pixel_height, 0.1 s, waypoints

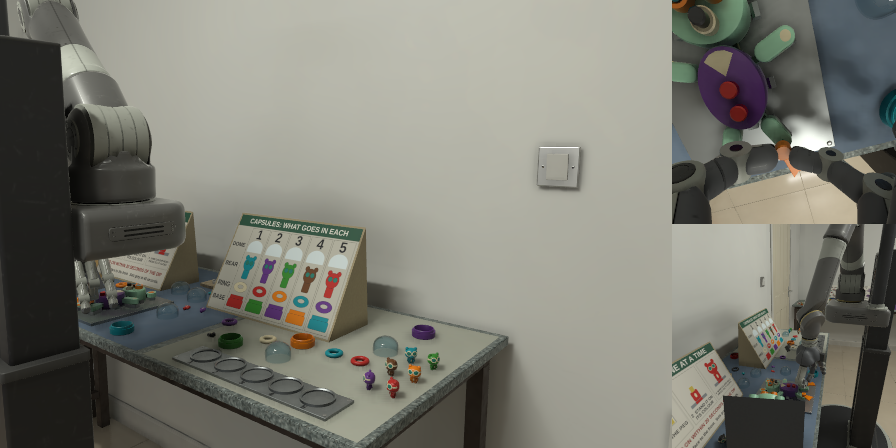R -610 389 1311, 5 100 -2, 57 -5 -82, 9, tips 0 -18 158, 30 111 168, 0 15 160, -30 111 167. Base. Camera 441, 0 15 99, 100 -1 0

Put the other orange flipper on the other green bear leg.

R090300044500500500491t500501499i500501500m500499499 B501500500
